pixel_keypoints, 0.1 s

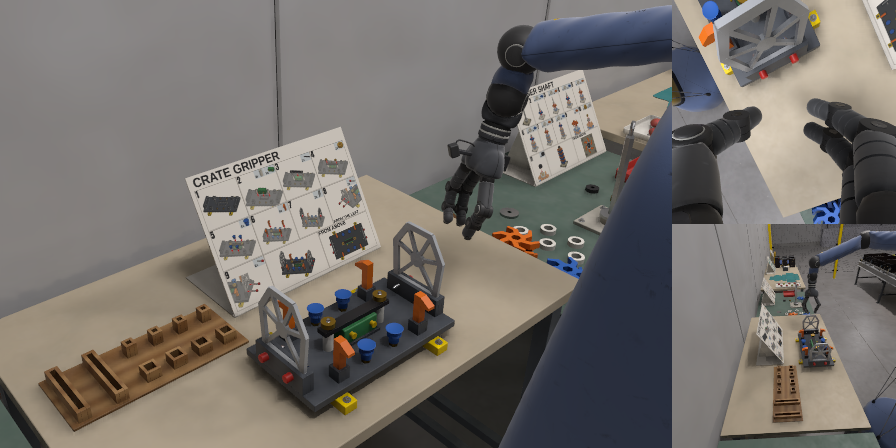R 257 -5 1471, -27 91 33, -21 -39 90, 50, tips 0 -37 177, 15 35 178, -15 35 178. Base. Camera 919, 1 -86 -50

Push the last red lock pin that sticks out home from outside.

R644408499632502497618481501t500500500i500500500m500500500 B500500500
